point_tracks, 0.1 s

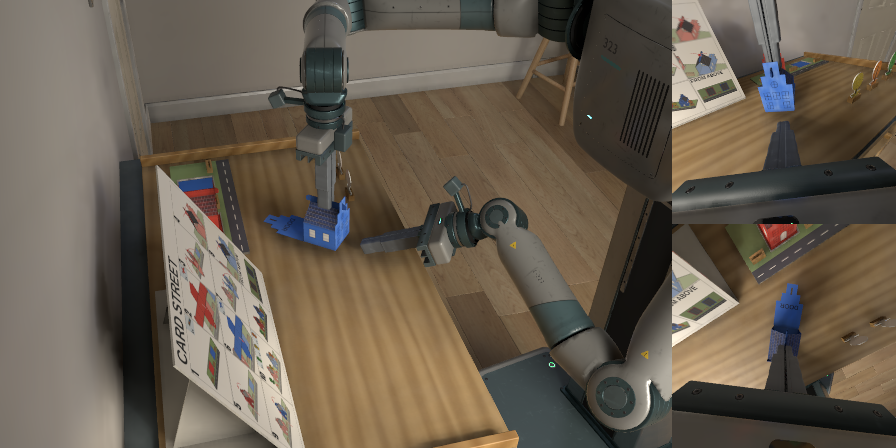R -18 -44 1328, 0 79 62, 42 -56 71, 1. L 62 40 1364, -87 17 46, 28 -59 76, 0. Base. Camera 908, 0 -79 -62
0: (324.2, 142.7, 1.254)
1: (322.3, 202.1, 1.320)
2: (327.4, 195.9, 1.335)
10: (427.4, 234.0, 1.309)
11: (369.3, 241.3, 1.372)
12: (366.6, 247.8, 1.357)
base: (0.000, 0.000, 0.000)

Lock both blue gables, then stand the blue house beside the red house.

0: (323.8, 123.0, 1.229)
1: (320.1, 183.4, 1.299)
2: (329.3, 179.7, 1.308)
10: (427.5, 234.5, 1.310)
11: (369.4, 241.6, 1.373)
12: (366.8, 248.2, 1.358)
